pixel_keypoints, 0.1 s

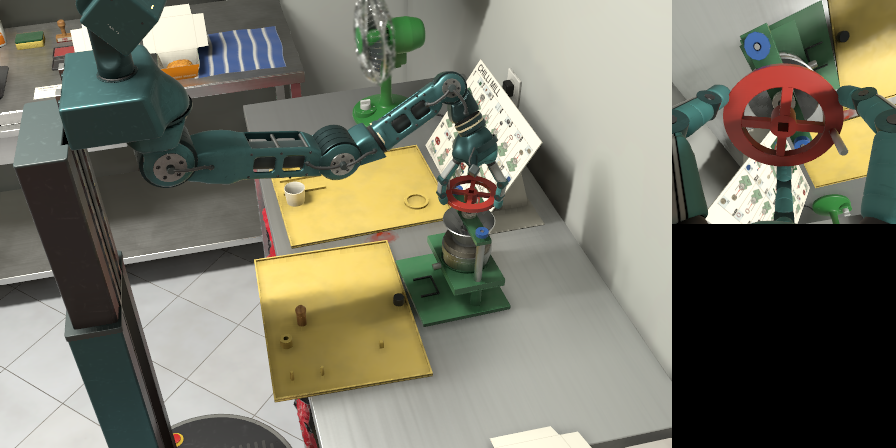R 292 -72 1732, 4 76 64, -78 -38 50, 113, tips 0 -66 153, 55 32 153, -56 32 152. Base. Camera 1356, -4 -76 -64

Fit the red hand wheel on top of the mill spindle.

R637386504657469506610440501t500511500i483492500m516490500 B500500500
